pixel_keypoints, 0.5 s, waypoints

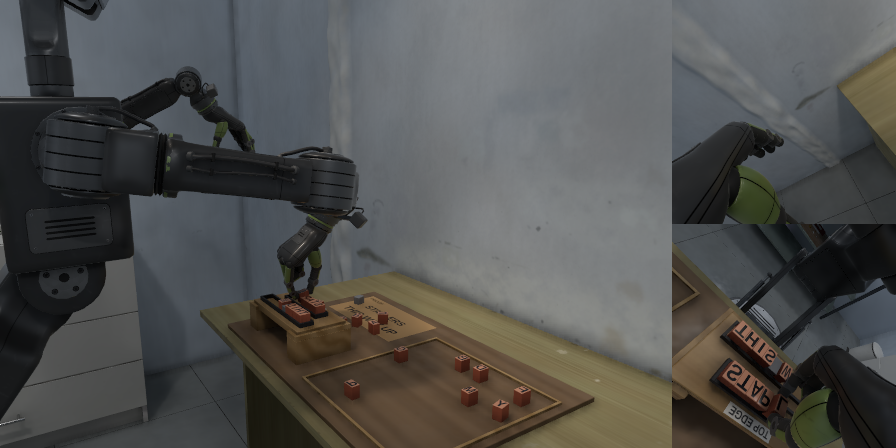R -70 139 1091, 3 91 41, -84 25 -48, 8, tips 15 31 124, 15 63 125, 7 44 63, -10 42 56, -22 41 51. L -281 -182 1423, 1 98 20, -81 13 -58, 96, tips 15 12 123, 21 -106 124, 4 -106 125, -13 -107 122, -28 -104 102. Base. Camera 462, -1 -98 -20

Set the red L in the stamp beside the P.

R465523504470600498461603502t501508498i501492498m500500500r500500500l501499501 L394331500376400500415397500 B500500500
